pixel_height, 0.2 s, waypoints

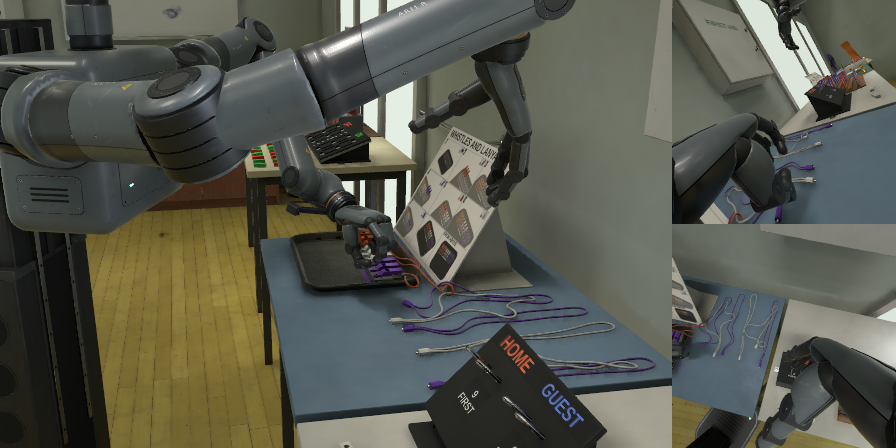R 145 172 825, -57 75 35, 80 61 0, 96, tips 17 -13 122, 29 106 123, 6 107 125, -18 107 121. L 69 462 1215, 26 85 -47, -63 51 58, 8, tips 17 -29 108, 25 -64 109, 6 -43 75, -13 -40 67. Base. Camera 558, 0 30 95, 100 1 0

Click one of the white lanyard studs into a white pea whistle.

R458154385500500500500t500500500i500500500m500500500r500500500 L384275089511517521500t501500500i500500500m500500500r500500499 B500500500
